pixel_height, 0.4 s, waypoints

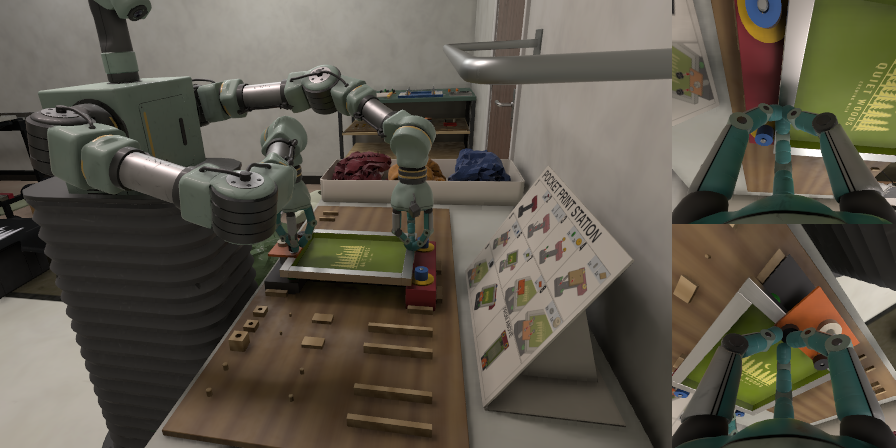R -115 409 866, 0 100 1, -6 -1 100, 8, tips 0 -10 146, 7 8 140, -13 7 145. L 147 424 866, 0 100 0, -91 0 -40, 0, tips 0 4 146, 5 -5 146, -5 -5 146. Base. Camera 521, -2 39 92, 100 6 0

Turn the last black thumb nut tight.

R294246105500552501492t500518489i487488492m522488487 L410244094500500500523t500480488i476515481m524515481 B500500500
